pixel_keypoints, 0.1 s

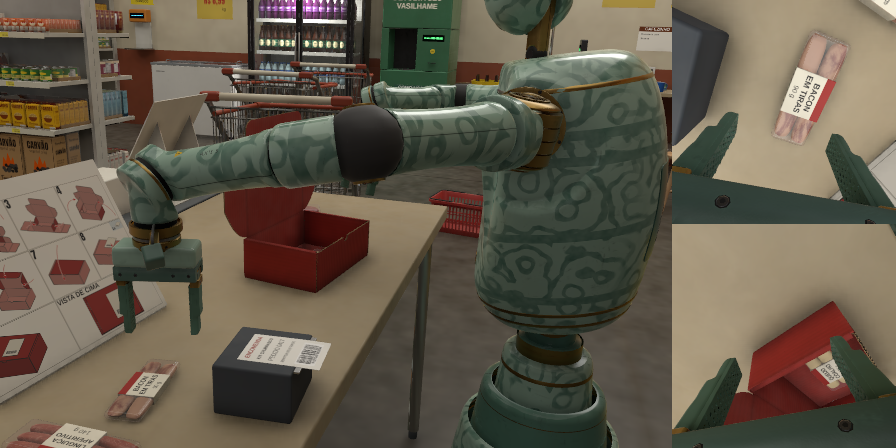R 52 -90 1506, -23 96 13, 63 25 -74, 82. L -245 141 886, -2 95 30, -100 -2 0, 82. Base. Camera 502, 2 -96 -29

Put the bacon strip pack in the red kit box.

R543361535520425539543438535 L303534481275653486344660474 B500500500
